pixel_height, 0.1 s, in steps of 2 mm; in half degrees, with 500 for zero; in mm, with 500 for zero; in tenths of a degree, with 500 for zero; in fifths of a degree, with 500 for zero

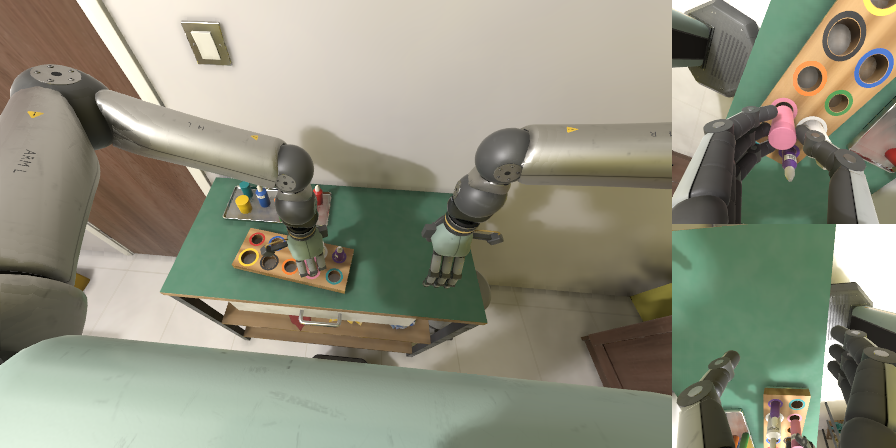R 236 552 269, 0 100 -1, -9 -1 -100, 105, tips 0 -62 145, 23 60 147, 0 60 147, -23 60 147. L -70 596 285, 1 100 -1, -33 1 94, 26, tips 0 22 145, 23 -16 145, 0 -22 147, -23 -15 145. Base. Head 5 56. Camera 1493, 0 83 56, 100 0 0

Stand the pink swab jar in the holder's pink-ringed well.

R433258471500500500501t500500500i500500500m500500500r500500500 L308260447500500500485t500496499i500500500m500507498r500500500 B500500500
